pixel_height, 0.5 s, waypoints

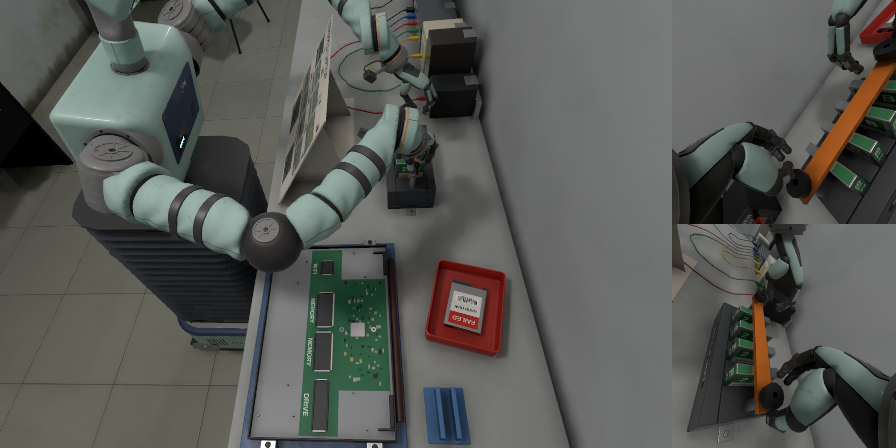R 120 632 598, 0 100 1, 68 -1 73, 38, tips 6 15 104, 20 66 105, 5 66 105. L 134 627 786, 0 100 1, -97 0 23, 13, tips 14 -40 97, 20 -66 106, 6 -65 105. Base. Camera 743, -8 81 58, 100 9 0

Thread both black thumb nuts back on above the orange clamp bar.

R413165112500497500502t506497501i500500500m500499500 L407107113500497500553t508556503i500500500m500500500 B500500501
